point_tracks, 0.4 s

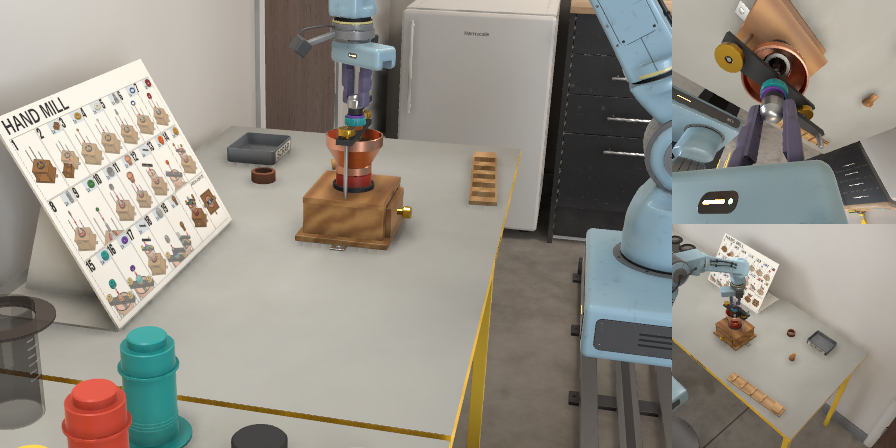R 24 -204 1503, -2 94 35, -67 -27 69, 23. Base. Camera 1312, 2 -94 -35
0: (351.9, 18.0, 1.461)
1: (359.4, 97.0, 1.488)
2: (340.7, 92.2, 1.518)
base: (0.000, 0.000, 0.000)

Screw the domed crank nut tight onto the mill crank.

0: (355.8, 17.9, 1.463)
1: (356.7, 96.7, 1.490)
2: (351.0, 92.0, 1.520)
